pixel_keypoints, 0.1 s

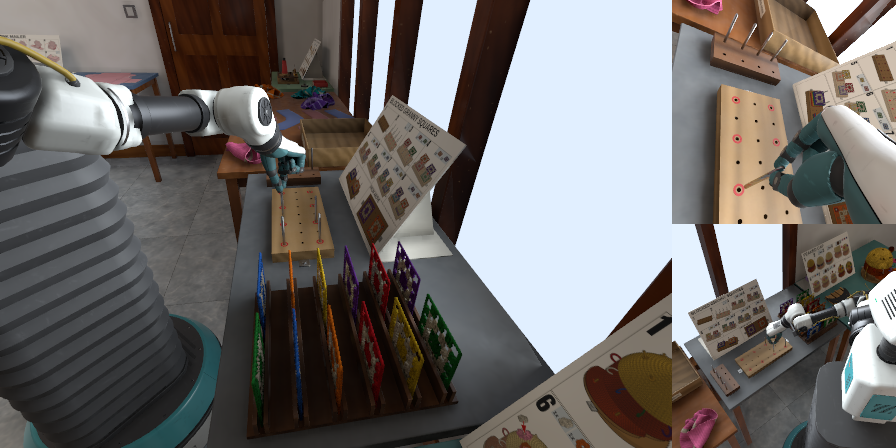R -123 -88 699, -1 79 61, 35 -57 74, 0, tips 15 40 124, 16 56 125, 7 45 64, -10 42 58, -22 41 52. Base. Camera 445, 3 -83 -56

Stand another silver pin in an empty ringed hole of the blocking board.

R438375514442454513447447513t501507498i501493498m500500500r500500501l500500500 B500500500
